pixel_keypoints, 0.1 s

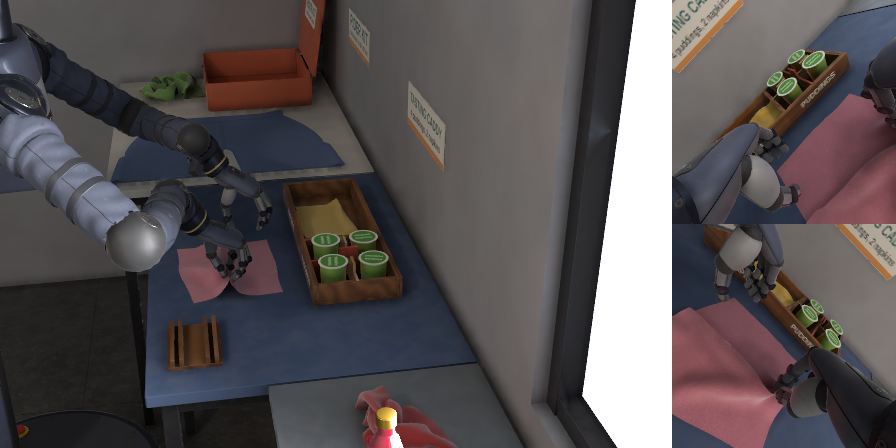R -228 100 1874, 0 90 44, 92 -18 36, 0, tips 14 43 123, 22 54 127, 4 63 124, -13 52 121, -28 55 109. L -202 0 2017, 1 90 44, -100 -1 2, 48, tips 15 -16 124, 21 -79 125, 4 -79 125, -13 -78 122, -27 -80 109. Base. Camera 960, -1 -90 -44

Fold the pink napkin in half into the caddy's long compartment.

R386493500t503517493i498483493m500498499r500500500l500500500 L388427502377499503406502501t500500500i500499500m500500500r500500500l500500500 B500500500
